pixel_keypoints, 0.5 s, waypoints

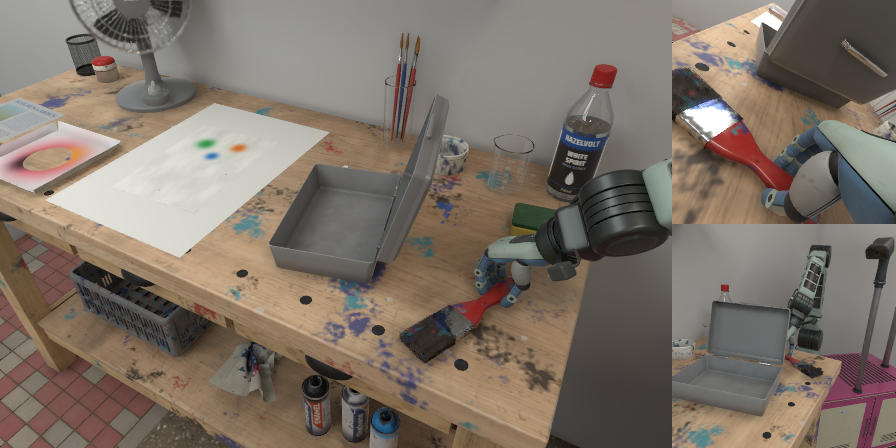R 237 103 731, -7 83 55, -68 -44 59, 22, tips 14 23 104, 18 57 105, 3 57 104, -11 57 102, -23 55 92. Camera 547, -1 -79 -62

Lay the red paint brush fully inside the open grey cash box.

R684477471669590479653576468t499519494i500488497m500494499r500496500l500498500
